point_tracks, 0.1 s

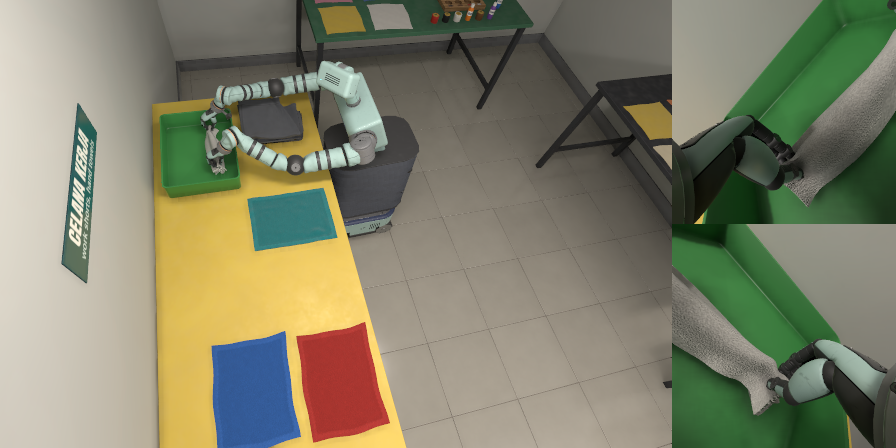R -601 -460 1905, -8 49 87, -96 18 -20, 1, tips 20 35 103, 17 51 106, 5 46 105. L -545 -272 1804, -9 49 87, 96 -18 20, 6, tips 13 -22 105, 18 -41 105, 3 -40 106. Base. Camera 1532, 9 -49 -87
0: (204.6, 108.5, 1.801)
1: (211.9, 126.8, 1.907)
2: (207.4, 127.4, 1.902)
3: (0.020, 0.035, 0.103)
4: (0.017, 0.051, 0.106)
5: (0.005, 0.046, 0.105)
10: (210.2, 145.6, 1.700)
11: (218.1, 162.6, 1.806)
12: (212.2, 163.5, 1.801)
13: (0.013, -0.022, 0.105)
14: (0.018, -0.041, 0.105)
15: (0.003, -0.040, 0.106)
base: (0.000, 0.000, 0.000)

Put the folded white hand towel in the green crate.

0: (203.9, 109.1, 1.803)
1: (210.9, 127.3, 1.909)
2: (206.6, 127.8, 1.905)
3: (0.019, 0.069, 0.079)
4: (0.016, 0.020, 0.089)
5: (0.004, 0.033, 0.097)
10: (209.2, 146.2, 1.702)
11: (216.2, 163.3, 1.808)
12: (211.7, 163.9, 1.804)
13: (0.020, -0.068, 0.078)
14: (0.013, -0.011, 0.085)
15: (0.005, -0.024, 0.095)
